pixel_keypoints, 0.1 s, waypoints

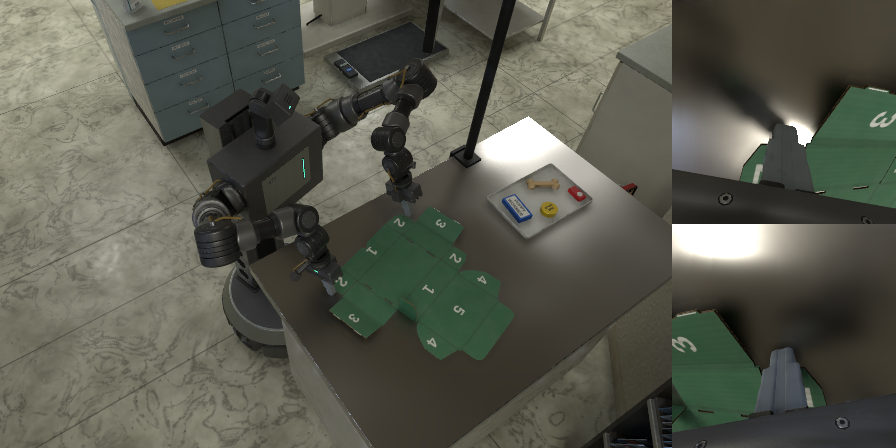R -14 197 1617, 25 73 63, -72 -30 63, 0. L 240 -40 1794, 25 73 63, 72 30 -63, 0. Base. Camera 1423, -1 -60 -80

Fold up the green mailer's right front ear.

R488551504502595502495589505 L564440498573485496567481500 B500500500
